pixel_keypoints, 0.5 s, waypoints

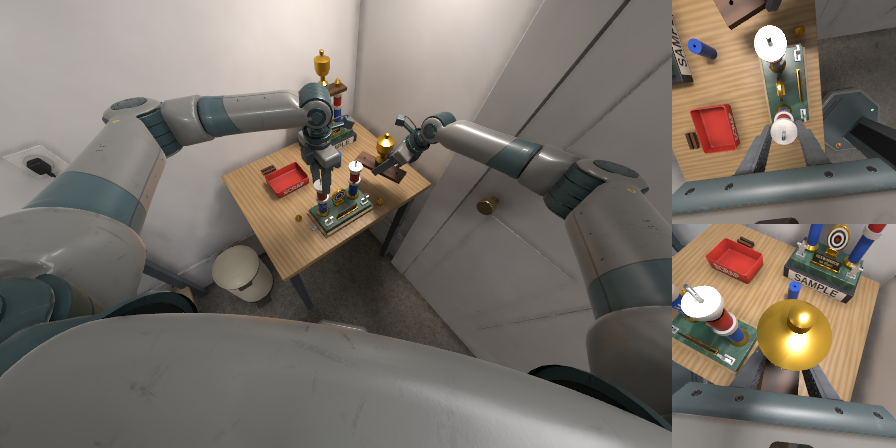R 164 -215 833, -43 17 89, 58 -70 42, 57. L -46 -121 702, 0 50 86, 58 70 -41, 45. Base. Camera 728, 0 -51 -86

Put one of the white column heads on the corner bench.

R562419598540437603551426586 L482398501489450503480434498 B500500500
